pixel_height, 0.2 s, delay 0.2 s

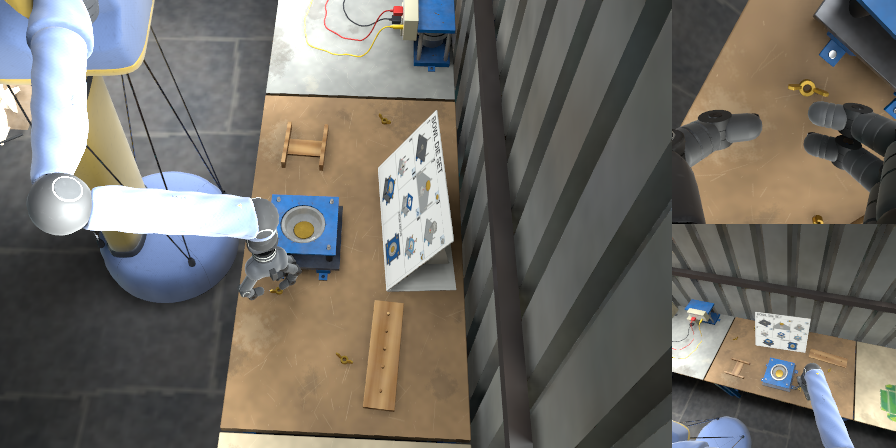R -183 1734 903, 0 100 -1, 87 0 50, 37, tips 0 -30 159, 15 29 160, -15 29 160. Base. Camera 1811, -1 84 54, 100 1 0

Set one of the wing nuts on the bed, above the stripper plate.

R272284072500557499501t500500500i500500500m500500500 B500500500
